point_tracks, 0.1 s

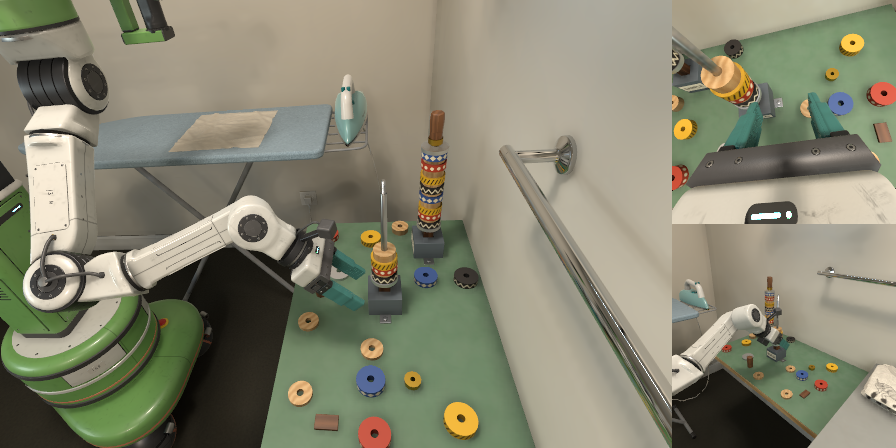R 36 116 675, 78 53 34, -8 62 -78, 65. Base. Camera 640, -9 -78 -62
0: (302.0, 253.3, 0.633)
1: (355.3, 269.3, 0.708)
2: (353.5, 304.1, 0.642)
base: (0.000, 0.000, 0.000)

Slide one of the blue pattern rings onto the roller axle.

0: (309.0, 280.1, 0.627)
1: (365.1, 299.8, 0.688)
2: (355.6, 338.1, 0.625)
